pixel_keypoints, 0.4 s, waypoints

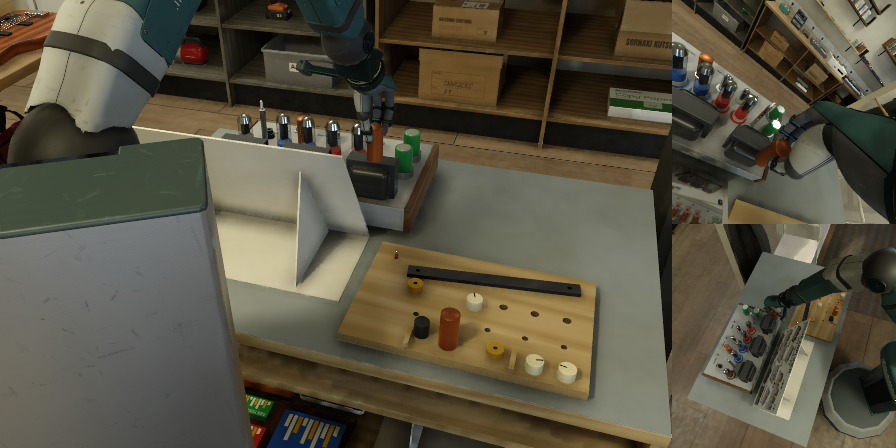R 68 -164 1156, 3 81 58, 51 -51 69, 23, tips 15 28 124, 23 66 125, 7 67 125. Base. Camera 767, -3 -81 -59

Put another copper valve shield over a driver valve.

R500208589500304588506295580t501509498i499495499m500496499 B500500500
